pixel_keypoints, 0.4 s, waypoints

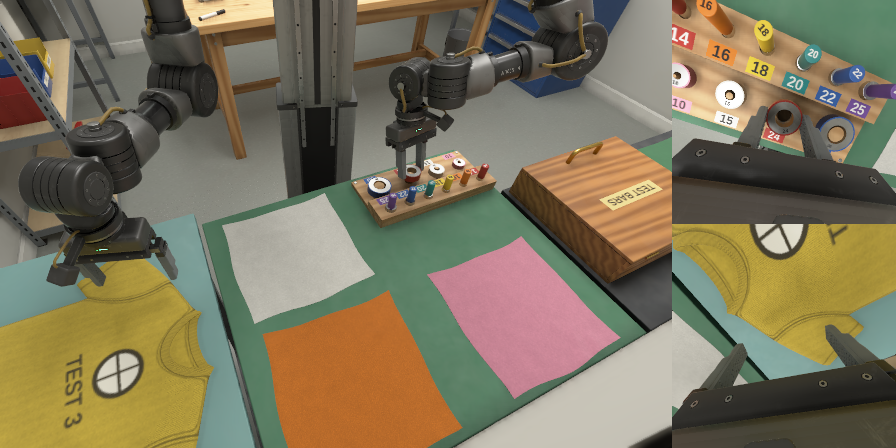R -343 87 606, -2 65 76, -99 8 -10, 110. L 180 -131 849, 12 79 60, -84 40 -36, 45. Base. Camera 1406, 2 -65 -76

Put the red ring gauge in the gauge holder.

R267508500 L574348505564426506583413503 B500500500
